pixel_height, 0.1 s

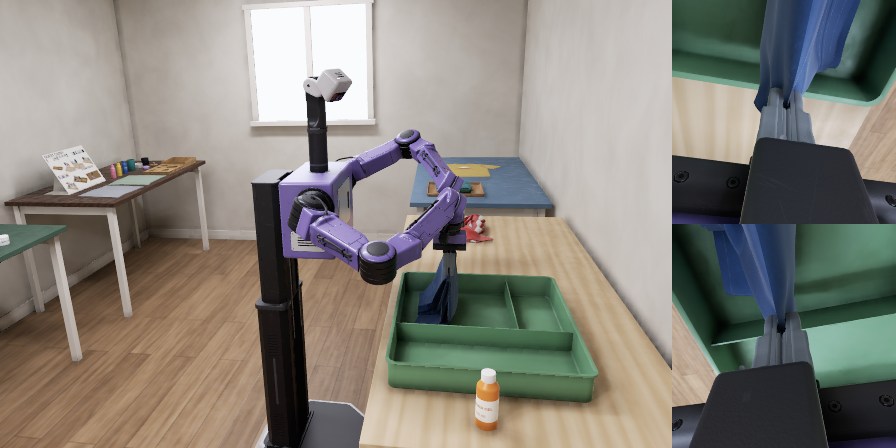R 314 632 1521, 0 100 0, 98 0 -20, 5. L 357 632 1738, 0 100 0, -98 0 20, 4. Base. Camera 831, -1 30 95, 100 4 0

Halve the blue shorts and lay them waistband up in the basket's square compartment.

R453274185499499501495 L452249185500499500496 B500500500
